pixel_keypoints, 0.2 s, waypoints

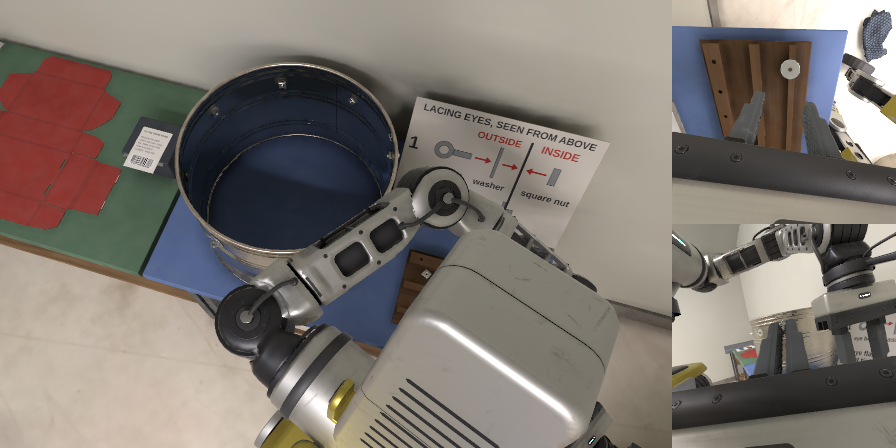R 357 283 866, -61 -77 -15, 73 -63 27, 6. L 377 195 994, 4 39 92, -48 82 -32, 42. Base. Camera 1117, 1 -41 -91

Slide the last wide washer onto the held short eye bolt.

R743827501704760495712747494 L715640530687680527699640527 B500500500
